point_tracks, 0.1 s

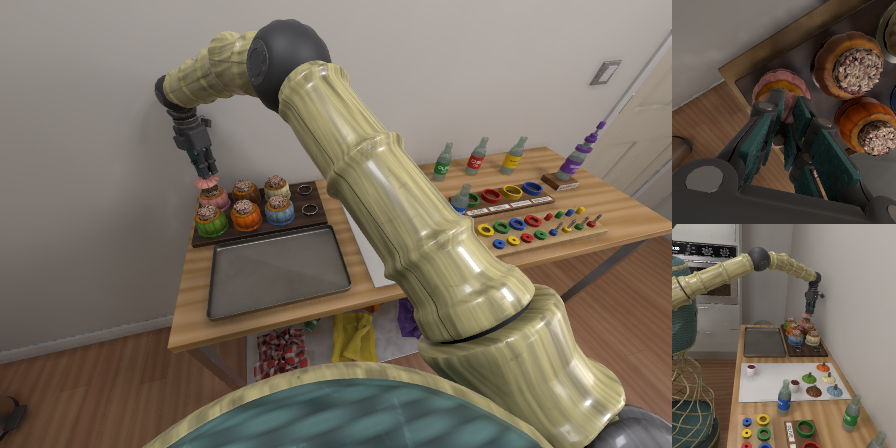R -415 -173 822, 0 70 71, 86 37 -36, 12. Base. Head -16 45. Camera 619, 0 -70 -71
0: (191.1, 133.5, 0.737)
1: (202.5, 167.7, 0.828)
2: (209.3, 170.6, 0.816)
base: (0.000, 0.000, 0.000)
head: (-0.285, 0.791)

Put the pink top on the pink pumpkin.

0: (191.8, 134.9, 0.740)
1: (203.2, 168.8, 0.831)
2: (209.6, 171.6, 0.820)
